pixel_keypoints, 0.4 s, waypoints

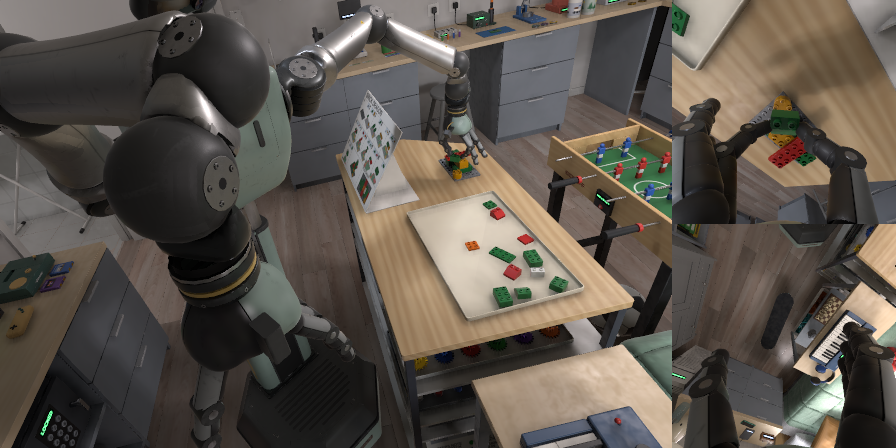R -58 156 391, 17 78 60, 71 -52 47, 126, tips 0 -75 145, 23 74 147, 0 74 147, -23 74 147. L 415 -241 1409, 17 79 59, -78 -26 56, 25, tips 0 22 144, 23 -78 145, 0 -20 146, -23 -89 140. Base. Camera 1631, -17 -78 -60

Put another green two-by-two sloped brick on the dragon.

R398616500373829500493667500 L618334531614382523622381536t500479492i500500500m500532485r500499499 B500500500
